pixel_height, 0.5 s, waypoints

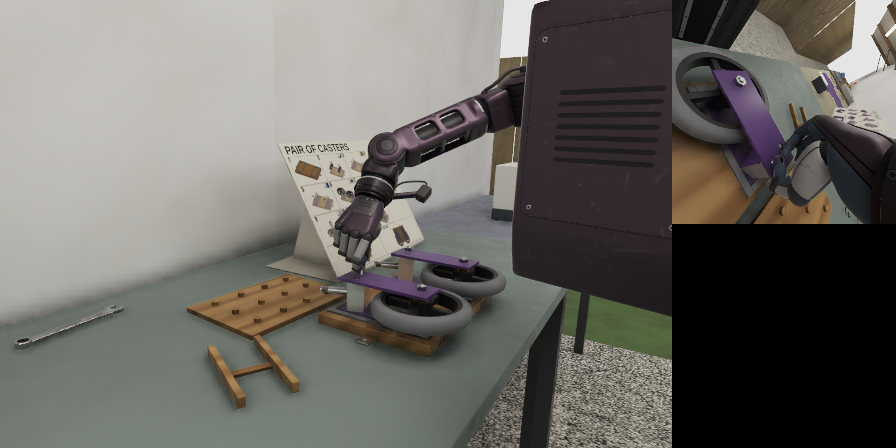R 37 226 713, -17 98 7, -32 1 -95, 4, tips 14 26 91, 16 47 91, 5 38 54, -8 36 48, -18 35 44. Base. Camera 307, 0 21 98, 100 -1 0

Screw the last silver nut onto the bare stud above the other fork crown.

R357269079500568501496t502508496i501494497m500500500r500500500l500500498 B500500500
